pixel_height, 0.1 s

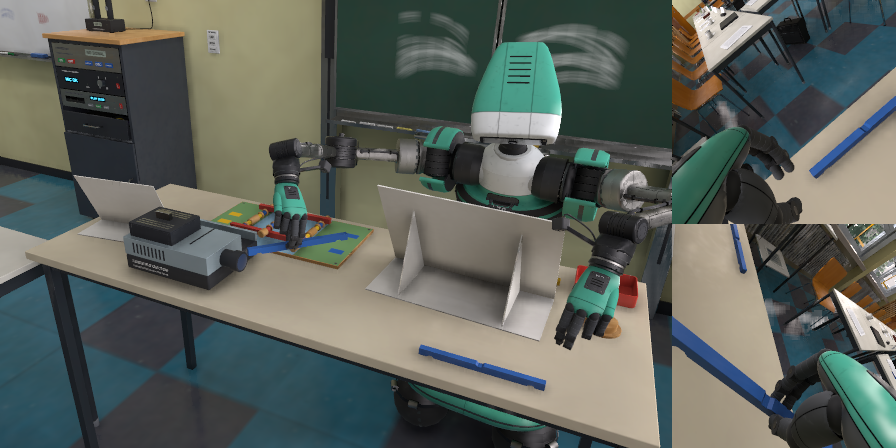R -97 593 1174, -17 98 -8, 35 -1 -94, 9, tips 15 34 124, 24 58 125, 6 58 125, -10 43 56, -22 42 51. L 446 612 847, -6 99 9, 58 -4 81, 27, tips 15 -26 124, 23 -68 125, 6 -68 125, -10 -40 66, -21 -39 59. Base. Camera 715, 1 42 91, 100 -2 0

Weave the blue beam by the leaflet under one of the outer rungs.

R283262078499515499491t502518493i498491497m499491496r500500500l501499500 L541343078501489505501t500501500i500500500m500500500r500500500l500500500 B500500500
